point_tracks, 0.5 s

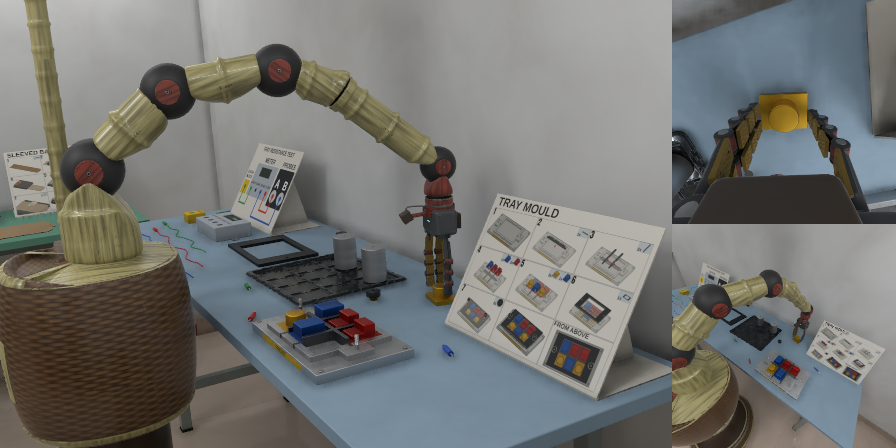R 246 136 1678, 6 97 23, 23 21 -95, 64. Base. Camera 1376, -7 -97 -23
0: (438.9, 231.3, 1.650)
1: (433.9, 276.0, 1.718)
2: (447.3, 286.3, 1.638)
base: (0.000, 0.000, 0.000)

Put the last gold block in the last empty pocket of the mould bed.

0: (439.0, 231.7, 1.650)
1: (436.5, 278.4, 1.701)
2: (444.5, 284.6, 1.654)
